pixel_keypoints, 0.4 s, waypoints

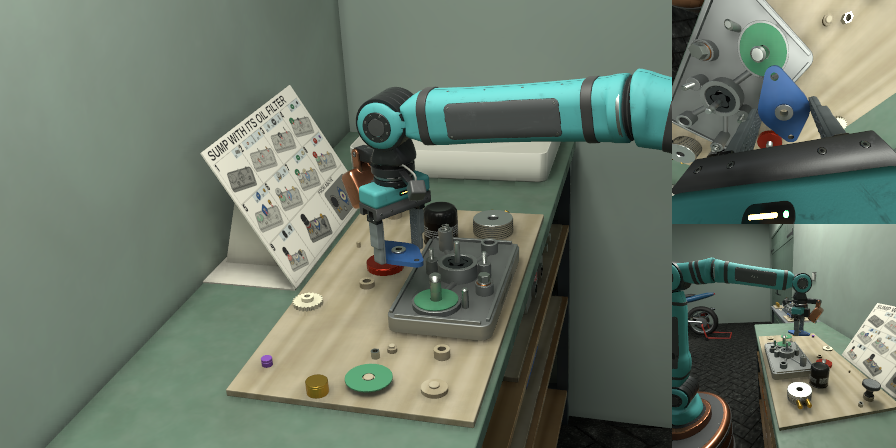R 103 40 1503, 9 91 40, -82 30 -49, 67. Camera 788, -10 -91 -41

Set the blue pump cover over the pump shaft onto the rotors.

R608409523618494530604522516
